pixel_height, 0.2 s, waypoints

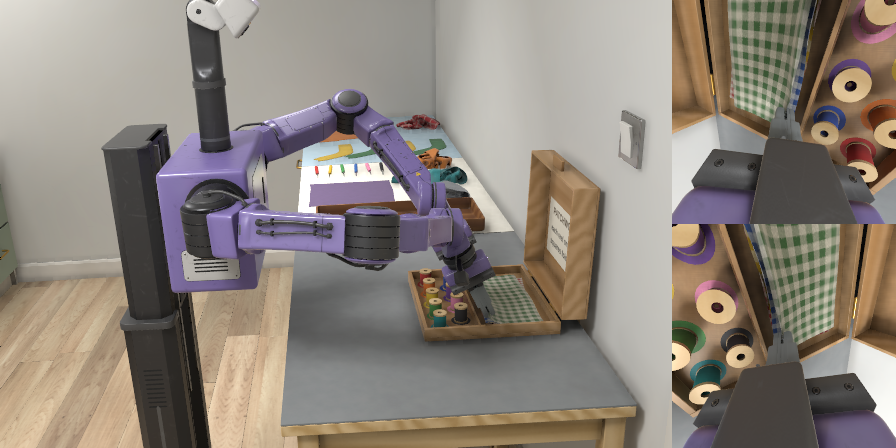R 282 721 1422, 42 91 1, 91 -42 2, 2. L 277 722 1612, 43 90 1, -90 43 -2, 2. Base. Camera 762, -2 34 94, 100 5 0

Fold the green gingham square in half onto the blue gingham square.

R486308041500500500512 L469272040500500500509 B500500500
